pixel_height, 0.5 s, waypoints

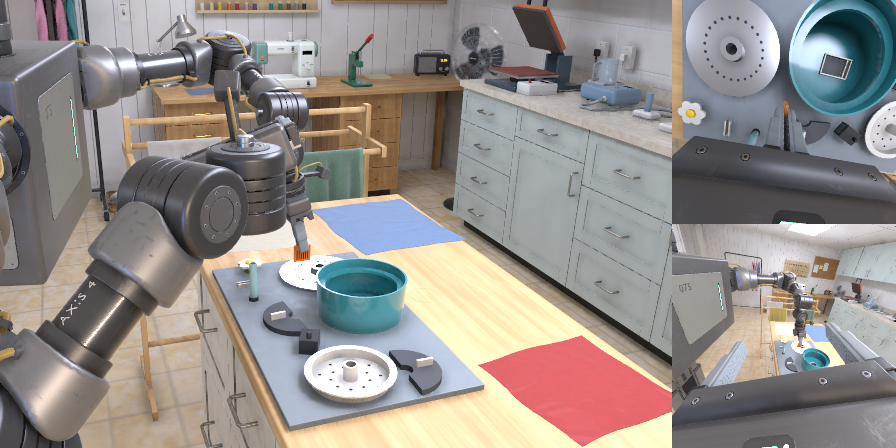R -115 213 808, -18 7 98, 91 -36 20, 110. L -57 565 1346, 21 97 8, 35 0 -94, 4. Base. Camera 713, 1 36 93, 100 -2 0

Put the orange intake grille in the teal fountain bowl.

R234144500 L360256153500500500497 B500500500
